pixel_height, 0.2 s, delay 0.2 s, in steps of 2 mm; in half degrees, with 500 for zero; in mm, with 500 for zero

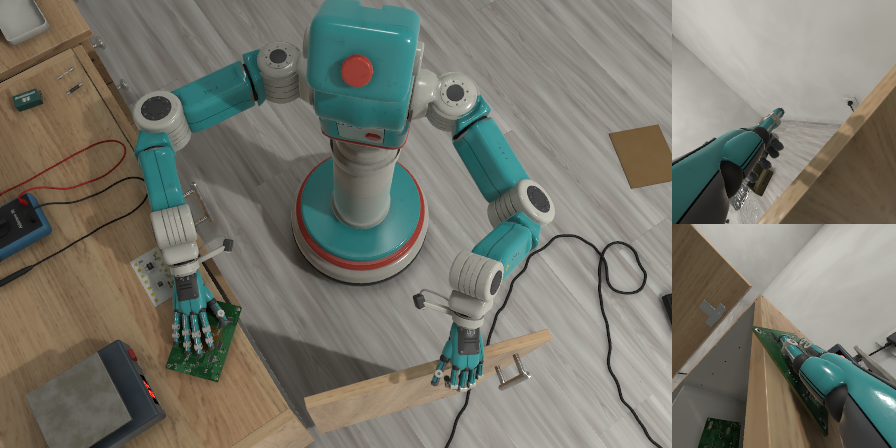R -209 990 226, 18 93 -32, 8 -34 -94, 31, tips 44 59 57, 22 96 62, 4 103 65, -15 97 62, -32 81 55. L 159 954 143, -23 95 -20, -13 17 98, 0, tips 43 -63 53, 15 -53 69, 3 -56 73, -9 -51 69, -21 -45 60. Camera 1768, 0 93 37, 100 0 0

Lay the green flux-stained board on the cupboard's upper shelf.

R208315387501470501509t503491507i500500500m500499501r501499502l500498502 L443365407t500500499i500499501m500500500r500500501l500500501
